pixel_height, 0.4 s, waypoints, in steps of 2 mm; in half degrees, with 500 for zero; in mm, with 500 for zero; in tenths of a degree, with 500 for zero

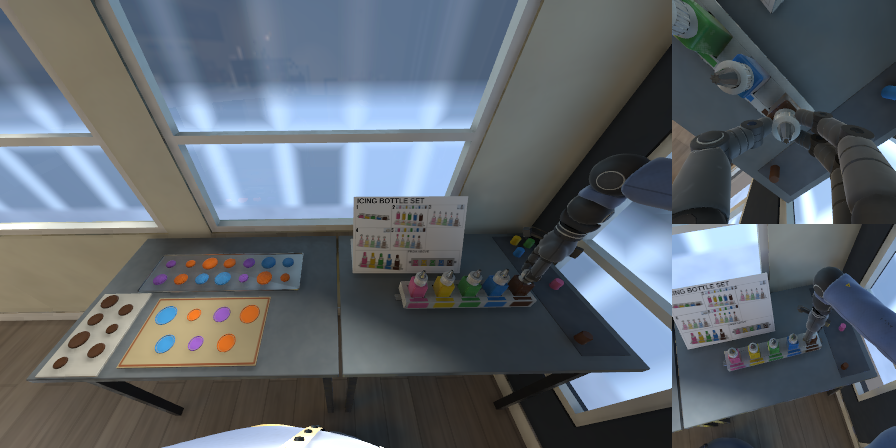R 623 604 435, 1 100 -1, 72 0 69, 26, tips 0 -25 176, 15 23 178, -15 24 177. Base. Camera 1527, 0 66 75, 100 1 0

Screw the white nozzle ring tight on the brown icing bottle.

R529273462500500500508t500497500i500504500m500503500 B500500500
